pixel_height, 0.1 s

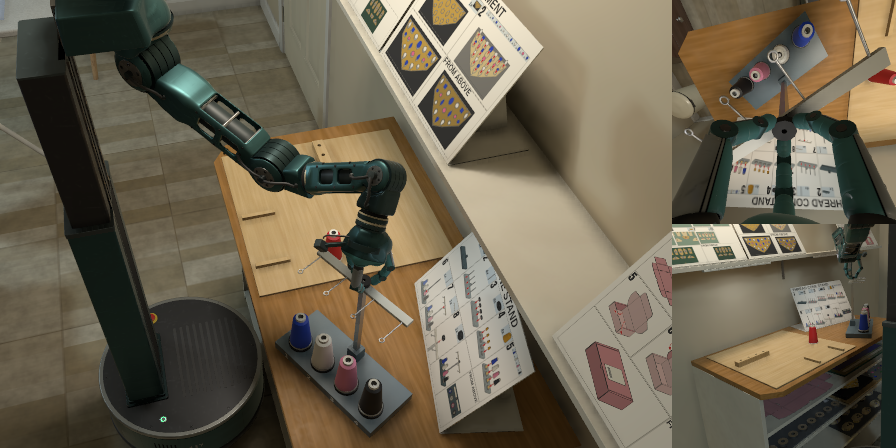R 100 1116 864, 1 100 0, 39 -1 92, 24, tips 0 -19 152, 18 10 152, -18 10 152. Base. Camera 1440, 3 74 67, 100 -4 0

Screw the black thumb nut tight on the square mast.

R363279324500522501486t500501499i499499499m501499499 B500500500
